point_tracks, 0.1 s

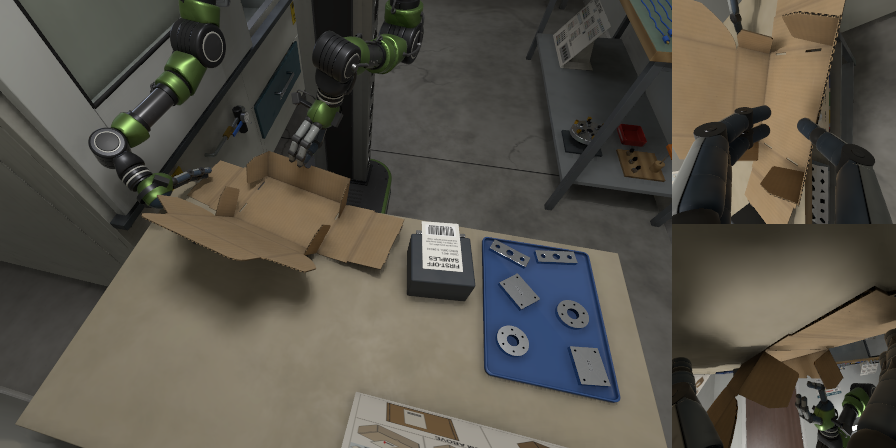R -325 -47 851, 78 28 56, -9 -84 54, 126, tips 0 -103 127, 12 101 129, -12 102 129. L -81 -156 805, -47 83 32, 31 -18 93, 29, tips 0 24 146, 12 -22 147, -12 -23 147. Base. Camera 1472, -4 -58 -82
0: (153.8, 188.3, 0.783)
1: (201.8, 229.2, 0.811)
2: (208.7, 181.8, 0.890)
3: (0.000, -0.103, 0.127)
4: (0.012, 0.101, 0.129)
5: (-0.012, 0.102, 0.129)
10: (324.0, 109.9, 0.767)
11: (305.0, 157.0, 0.828)
12: (296.7, 157.1, 0.782)
13: (0.000, 0.024, 0.146)
14: (0.012, -0.022, 0.147)
15: (-0.012, -0.023, 0.147)
base: (0.000, 0.000, 0.000)

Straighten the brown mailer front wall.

0: (153.8, 188.2, 0.783)
1: (201.8, 229.1, 0.812)
2: (208.7, 181.8, 0.890)
4: (0.012, 0.103, 0.129)
5: (-0.012, 0.102, 0.128)
10: (328.2, 112.4, 0.799)
11: (309.0, 156.8, 0.862)
12: (300.2, 156.6, 0.817)
14: (0.012, -0.023, 0.147)
15: (-0.012, -0.023, 0.146)
